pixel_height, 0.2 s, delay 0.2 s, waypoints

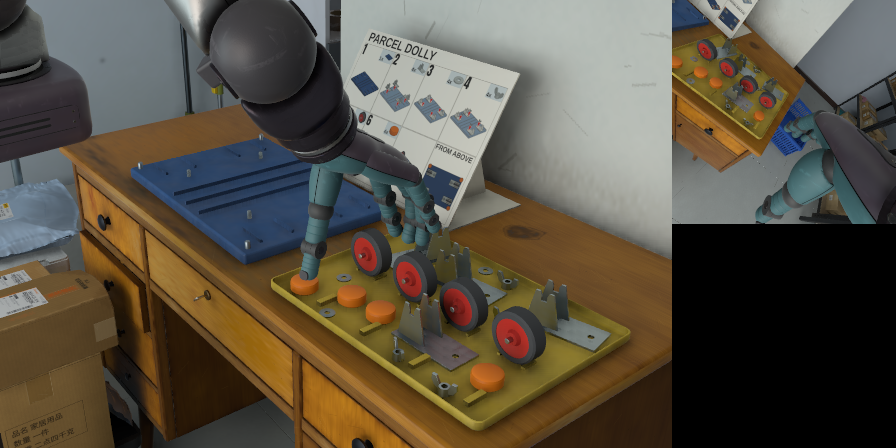R 20 357 677, 0 100 0, 73 0 68, 96, tips 15 -12 123, 21 106 124, 4 106 125, -13 107 122, -28 104 102. Base. Camera 661, 0 44 90, 100 0 0

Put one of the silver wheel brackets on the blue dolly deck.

R356245304 B554446446
